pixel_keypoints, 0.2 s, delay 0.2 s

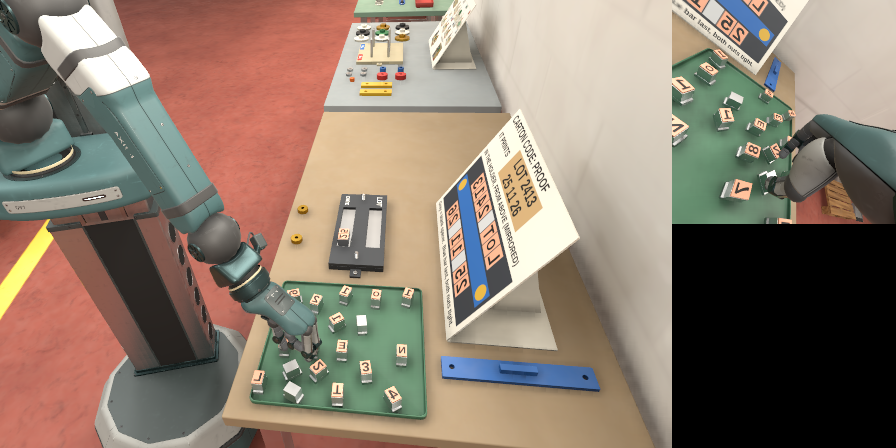R -67 210 710, 2 81 59, 88 26 -39, 19, tips 15 23 124, 15 71 126, 7 44 74. Base. Camera 671, -5 -77 -63

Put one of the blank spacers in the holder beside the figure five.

R443647445439714453460732446t500500500i500499500m500500500 B500500500
